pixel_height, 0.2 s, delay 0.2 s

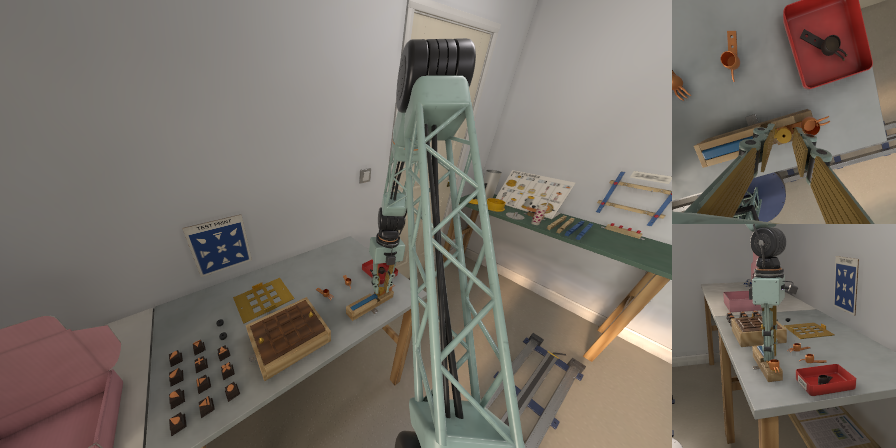R 201 721 734, 0 100 0, 99 0 15, 33. Camera 801, 0 48 88, 100 0 0

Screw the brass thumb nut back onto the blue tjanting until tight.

R380285081499503500499
